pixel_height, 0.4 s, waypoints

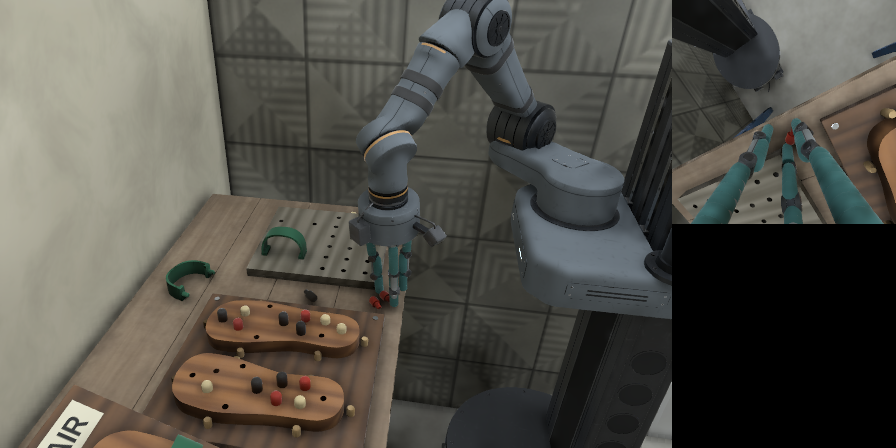R 101 638 781, 9 99 6, 6 5 -100, 35. Camera 648, 0 54 84, 100 0 0

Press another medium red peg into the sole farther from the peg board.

R368258043500554503498
